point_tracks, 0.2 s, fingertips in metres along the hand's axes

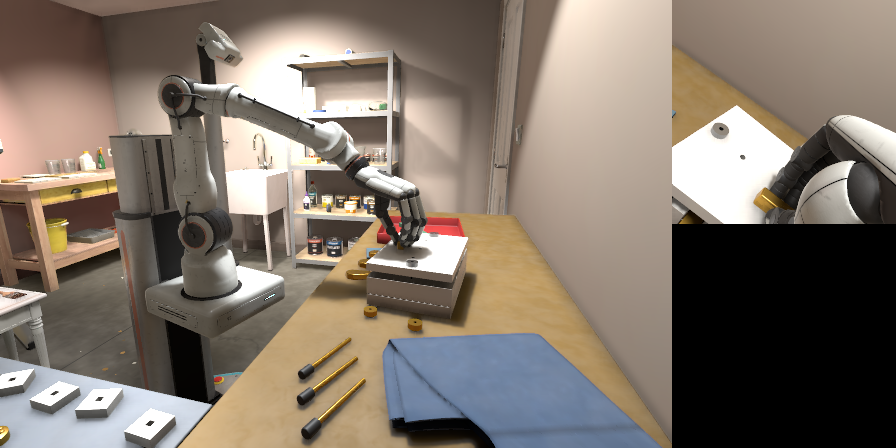R 166 34 935, 17 97 18, 92 -9 -38, 9, tips 22 53 176, 30 84 179, 6 83 178, -18 77 173, -39 80 155. Base. Camera 385, -2 -97 -24
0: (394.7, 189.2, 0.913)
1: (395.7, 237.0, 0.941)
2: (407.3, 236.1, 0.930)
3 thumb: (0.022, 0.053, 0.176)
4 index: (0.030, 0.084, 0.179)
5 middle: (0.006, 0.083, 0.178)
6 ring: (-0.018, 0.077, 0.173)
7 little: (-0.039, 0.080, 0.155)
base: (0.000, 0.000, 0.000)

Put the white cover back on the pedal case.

0: (394.4, 191.0, 0.915)
1: (397.6, 238.6, 0.940)
2: (405.5, 237.9, 0.933)
3 thumb: (0.026, 0.081, 0.165)
4 index: (0.029, 0.064, 0.171)
5 middle: (0.006, 0.071, 0.173)
